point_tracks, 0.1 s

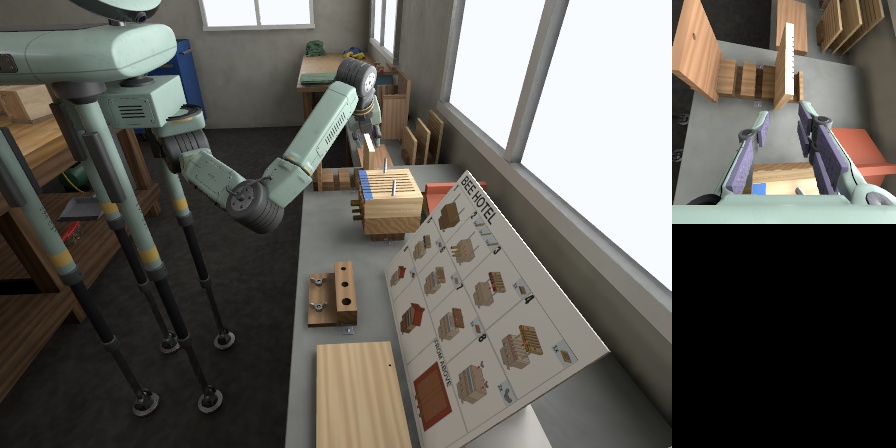R 90 -240 991, 18 34 92, 97 -24 -10, 36. Base. Camera 568, -2 -83 -56
0: (361.6, 112.4, 0.881)
1: (356.7, 141.6, 0.994)
2: (375.9, 136.4, 0.988)
base: (0.000, 0.000, 0.000)

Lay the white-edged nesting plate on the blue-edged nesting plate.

0: (372.9, 110.7, 0.911)
1: (361.4, 138.5, 1.024)
2: (380.4, 136.5, 1.023)
